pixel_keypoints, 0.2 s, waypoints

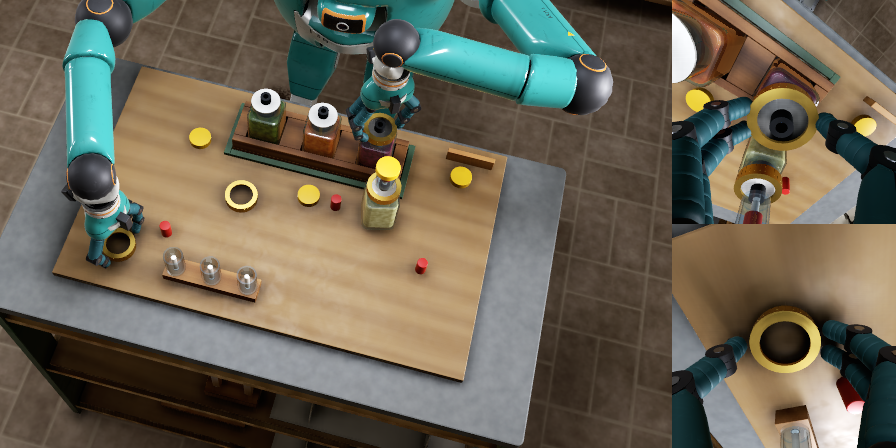R -385 32 1570, -5 45 89, 45 -79 42, 64, tips 0 -41 146, 12 40 147, -12 40 147. L 80 -173 1571, -6 44 90, 96 -23 17, 51, tips 0 35 145, 12 -34 146, -12 -34 147. Base. Camera 1479, 6 -44 -90

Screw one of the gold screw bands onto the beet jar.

R270479501270552502294501499t500505500i500495500m500495500 L551294500564345500524360500t500502500i500498500m500498500 B500500500
